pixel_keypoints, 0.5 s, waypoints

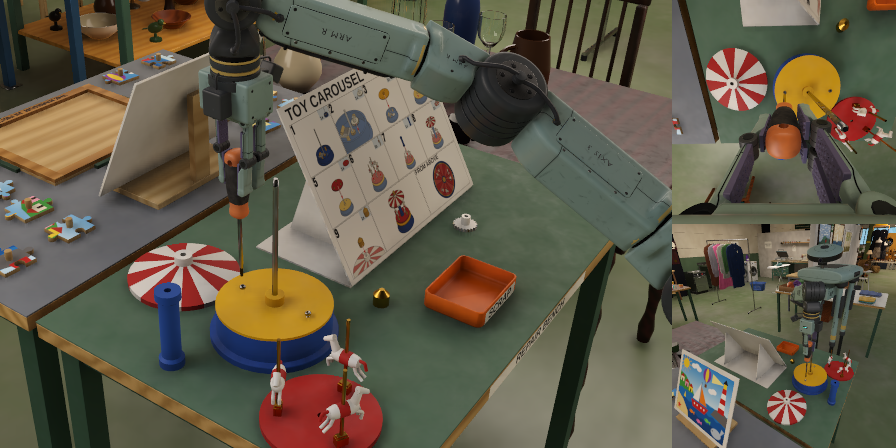R -132 -68 1231, -3 85 53, 81 33 -48, 31. Base. Camera 835, 4 -85 -52

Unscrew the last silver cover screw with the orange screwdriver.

R401327511390441506417451515 B500500500
